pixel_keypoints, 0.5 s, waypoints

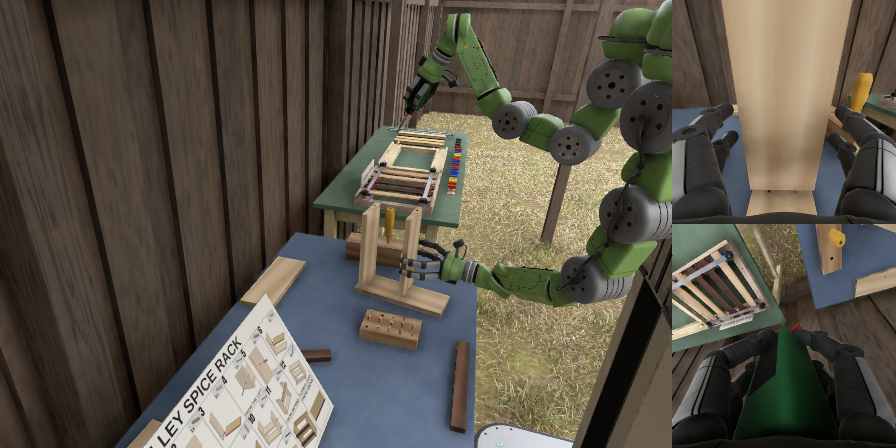R 254 -394 1460, -38 65 66, -61 36 -71, 18, tips 19 -16 145, 18 18 145, -18 18 145, -18 -18 145. L 221 94 1308, -88 -23 41, 46 -37 80, 114, tips 18 65 147, 18 -65 147, -18 -64 147, -18 64 146. Base. Camera 790, 3 -90 -43

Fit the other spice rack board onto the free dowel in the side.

R596267499579315496575317503t498528484i501458473m501458474r501540476 L624485437588458444571483434t500500500i500500500m500499500r500500500 B500500500
